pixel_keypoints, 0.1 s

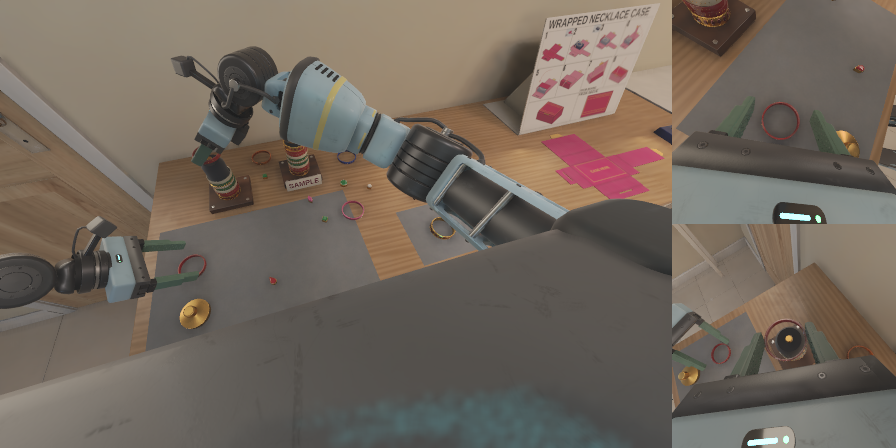R -283 -162 481, -71 33 62, 5 -85 52, 57. L -325 78 481, 57 1 82, 59 69 -42, 78. Base. Camera 1329, 0 -53 -85

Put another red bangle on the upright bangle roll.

R390333511362403515374370504 L270565499 B500500500
